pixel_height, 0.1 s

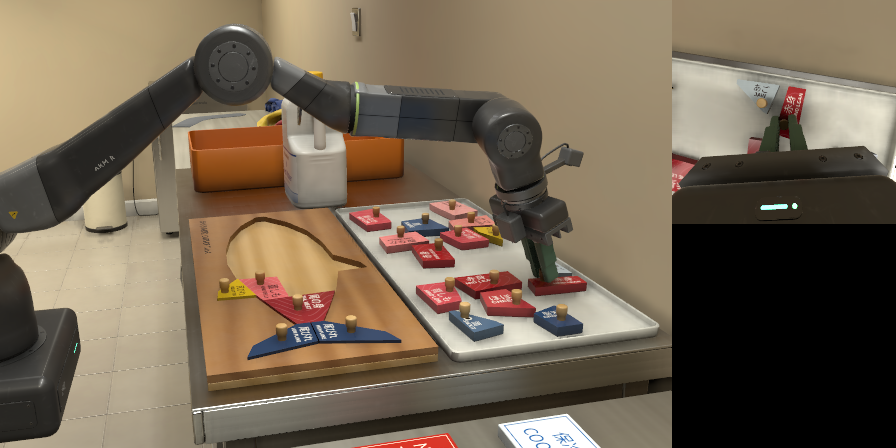R 294 382 986, 32 93 16, 46 0 -89, 12. Base. Camera 417, -1 30 95, 100 2 0

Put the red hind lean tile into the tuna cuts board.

R543260049500500500488 B500500500
